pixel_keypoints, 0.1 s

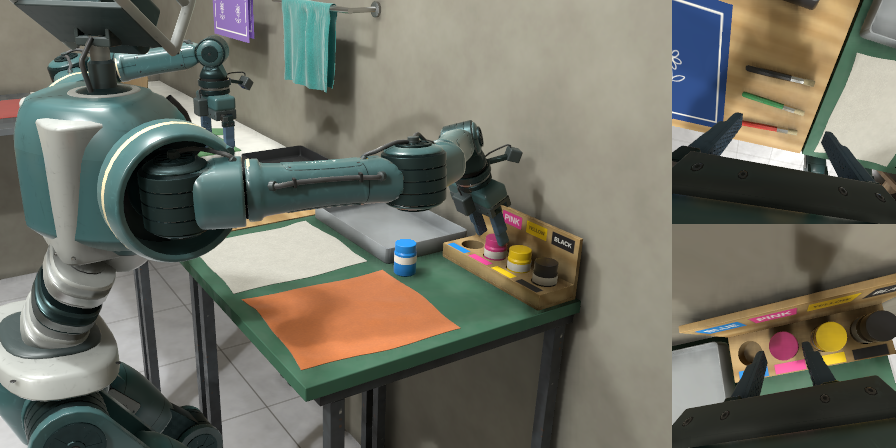R 289 17 1362, 36 76 53, 50 32 -80, 49. L -259 -168 1610, 0 93 36, 52 31 -79, 110. Base. Camera 1387, 0 -93 -36

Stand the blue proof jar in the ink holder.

R625418489630486492657507484 L379304500 B500500500
